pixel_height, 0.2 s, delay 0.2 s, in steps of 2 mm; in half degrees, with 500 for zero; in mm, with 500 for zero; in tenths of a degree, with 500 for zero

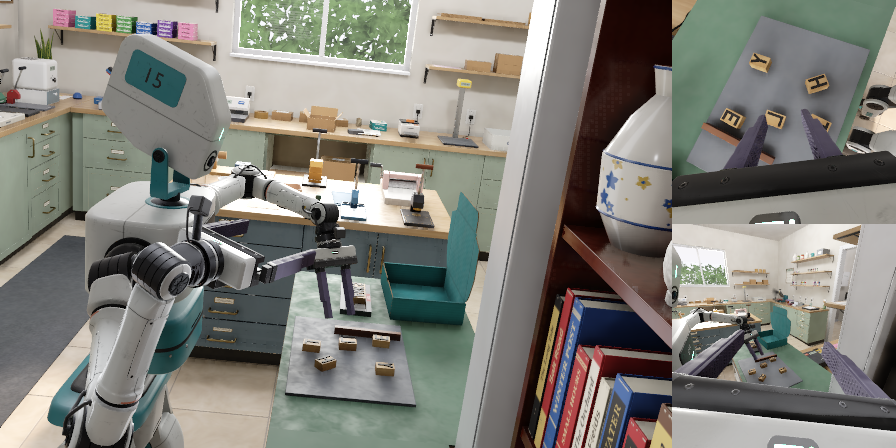R -63 374 1102, 52 7 85, 84 13 -52, 128. L 86 737 1668, 25 88 -41, -86 0 -51, 56. Base. Camera 1704, 3 29 96, 99 -10 0

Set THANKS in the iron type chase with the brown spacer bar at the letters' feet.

R273241665 L330330477487484491500 B500500500
